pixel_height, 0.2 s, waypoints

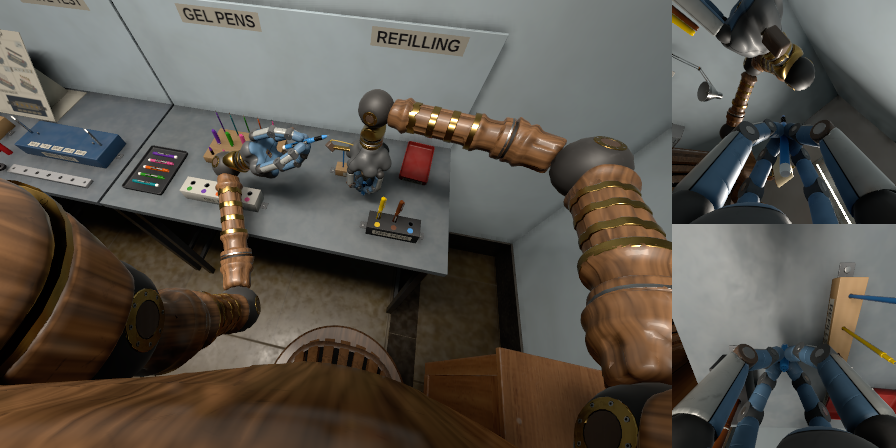R 90 698 527, -1 100 -1, 84 1 54, 8, tips 0 -13 179, 14 0 179, 0 14 178, -14 0 178. L -84 481 488, 85 -50 -19, 22 1 97, 6, tips 0 13 178, 13 0 179, 0 -13 179, -14 0 179. Camera 772, 0 88 48, 100 0 0

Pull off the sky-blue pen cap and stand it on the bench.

R363187062501500499492t499507496i490502494m501488493r511499494 L300142292500500500494t500494497i488498494m501511494r513500493
